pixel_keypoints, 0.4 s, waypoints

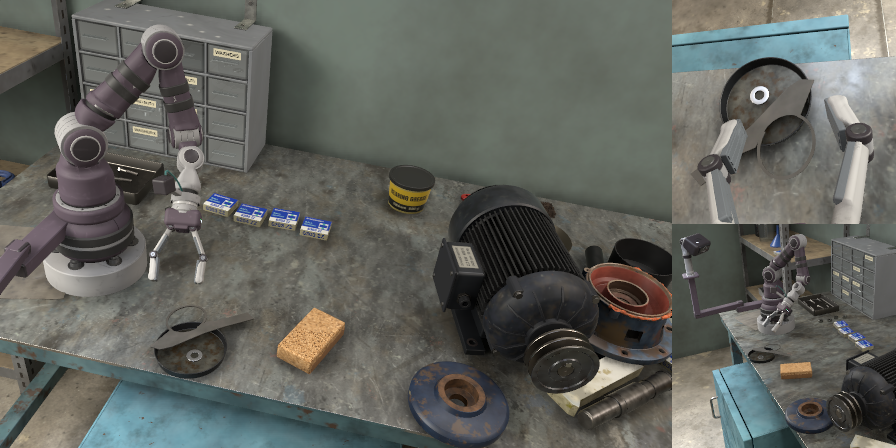R -247 78 923, -4 96 -28, -99 -8 -10, 56. Camera 711, 12 -82 -56

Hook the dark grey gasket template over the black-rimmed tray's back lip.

R350463499378576501305569496
